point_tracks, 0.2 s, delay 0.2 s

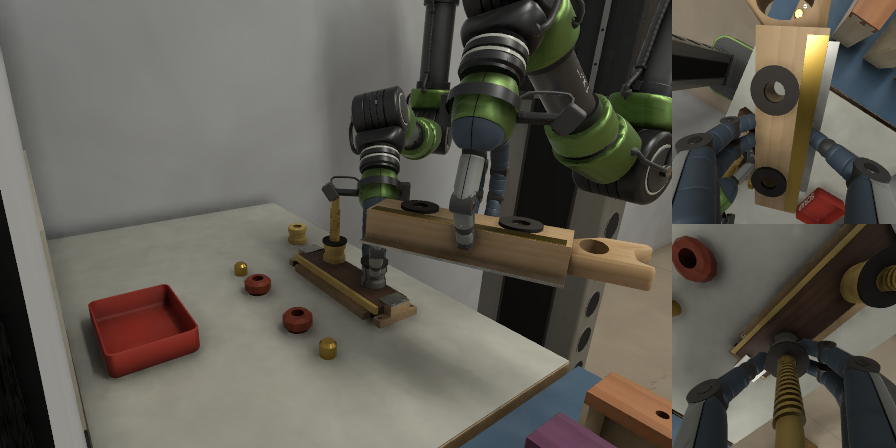R 61 63 695, -2 94 34, 5 -33 94, 31, tips 0 -24 144, 12 24 146, -12 24 146. L 147 -2 472, 5 89 45, -49 41 -77, 51, tips 0 32 145, 12 -35 146, -12 -35 146. Base. Camera 1203, 2 -94 -34
0: (377.7, 189.1, 0.654)
1: (373.9, 269.7, 0.671)
2: (372.9, 256.2, 0.719)
3: (0.000, -0.024, 0.144)
4: (0.012, 0.024, 0.146)
5: (-0.012, 0.024, 0.146)
10: (484.0, 107.7, 0.419)
11: (463.7, 235.0, 0.445)
12: (480.3, 208.1, 0.500)
13: (0.000, 0.032, 0.145)
14: (0.012, -0.035, 0.146)
15: (-0.012, -0.035, 0.146)
base: (0.000, 0.000, 0.000)

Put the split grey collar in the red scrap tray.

0: (378.7, 169.1, 0.645)
1: (374.8, 249.4, 0.668)
2: (374.0, 240.7, 0.702)
3: (0.000, -0.013, 0.141)
4: (0.012, 0.016, 0.144)
5: (-0.012, 0.015, 0.144)
10: (484.2, 106.4, 0.418)
11: (465.9, 230.9, 0.450)
12: (479.0, 209.6, 0.493)
13: (0.000, -0.008, 0.127)
14: (0.012, 0.000, 0.135)
15: (-0.012, 0.000, 0.135)
